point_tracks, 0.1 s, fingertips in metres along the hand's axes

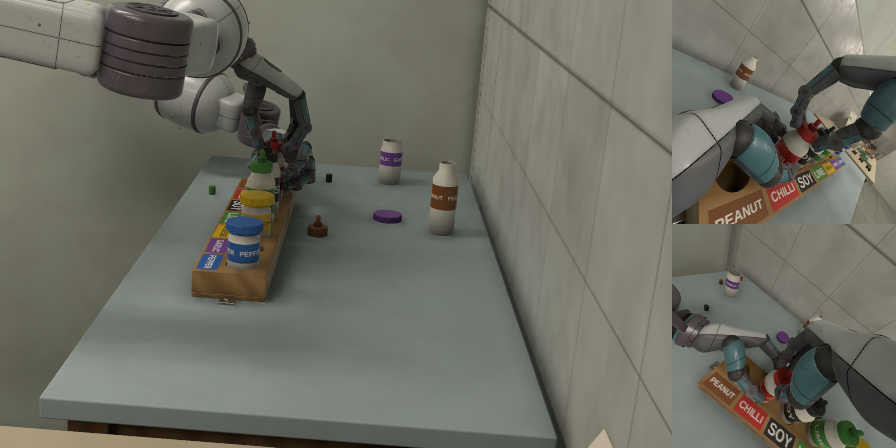R -117 -152 1872, -9 95 30, 99 4 17, 26, tips 19 35 153, 34 80 153, 9 82 154. L -120 -90 1898, -31 54 -78, -95 -15 27, 41, tips 22 -27 153, 34 -89 155, 9 -89 154. Base. Camera 554, 7 -95 -29
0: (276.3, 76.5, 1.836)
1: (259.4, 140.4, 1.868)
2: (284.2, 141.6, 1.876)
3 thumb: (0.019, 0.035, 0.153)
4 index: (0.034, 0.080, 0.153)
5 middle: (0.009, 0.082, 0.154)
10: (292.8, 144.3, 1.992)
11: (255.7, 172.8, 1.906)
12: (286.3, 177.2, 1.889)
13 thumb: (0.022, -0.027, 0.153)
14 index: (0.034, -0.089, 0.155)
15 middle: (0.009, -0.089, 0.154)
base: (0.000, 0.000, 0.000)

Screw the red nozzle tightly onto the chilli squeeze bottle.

0: (275.5, 76.3, 1.837)
1: (264.1, 140.0, 1.876)
2: (279.9, 142.1, 1.868)
3 thumb: (0.026, 0.060, 0.145)
4 index: (0.032, 0.070, 0.150)
5 middle: (0.008, 0.069, 0.150)
10: (292.2, 144.6, 1.992)
11: (259.1, 173.7, 1.904)
12: (282.2, 176.9, 1.892)
13 thumb: (0.023, -0.050, 0.148)
14 index: (0.033, -0.077, 0.152)
15 middle: (0.008, -0.077, 0.151)
